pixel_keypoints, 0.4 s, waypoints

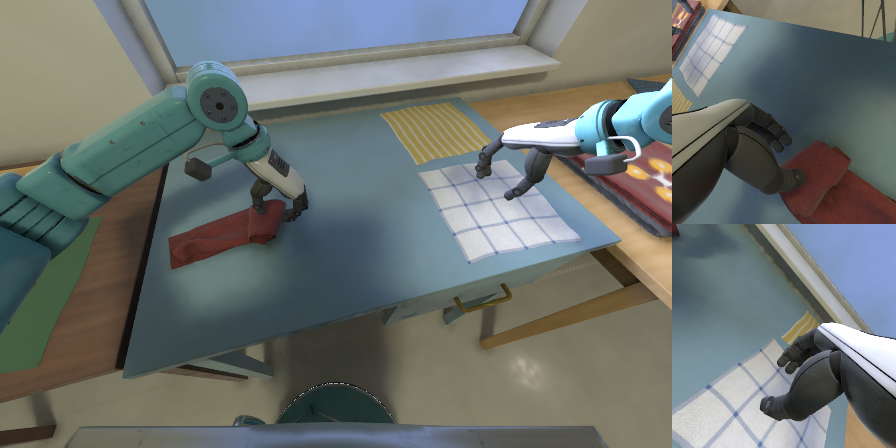R 294 -76 431, 1 59 81, -42 -73 53, 46, tips 15 17 124, 21 77 125, 4 78 125. L -121 -23 471, -35 54 77, -94 -20 -28, 36, tips 15 -21 124, 21 -72 125, 4 -73 125. Base. Head 0 54. Camera 1210, 0 -58 -81

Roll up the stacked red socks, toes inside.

R705344500675456496645419503t500500500i500500500m500500500 L458436563428487544455498548t500500500i500500500m500501500 B500500500 E501500
